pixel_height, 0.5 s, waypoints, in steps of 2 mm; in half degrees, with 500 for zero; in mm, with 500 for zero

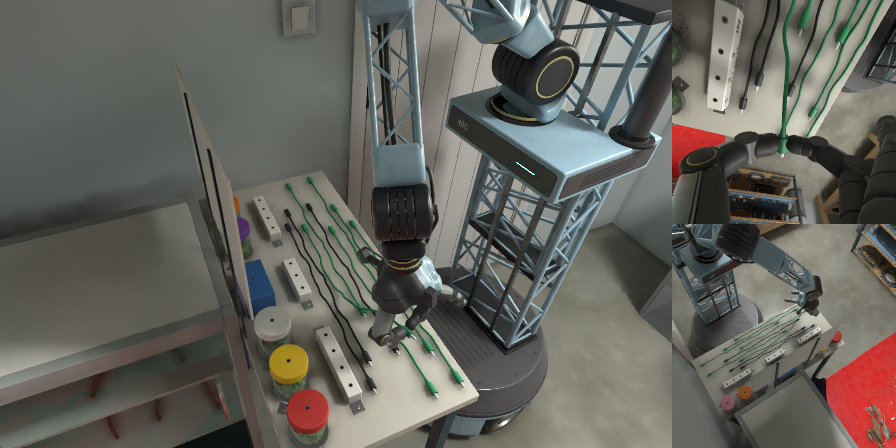R 139 713 501, 13 99 -5, 75 -7 65, 7, tips 0 -18 158, 30 117 163, 0 13 160, -30 118 162. Camera 1678, 1 67 74, 100 -1 0

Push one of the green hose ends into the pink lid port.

R408227546506437492493t500503498i500500500m500495498r500500500
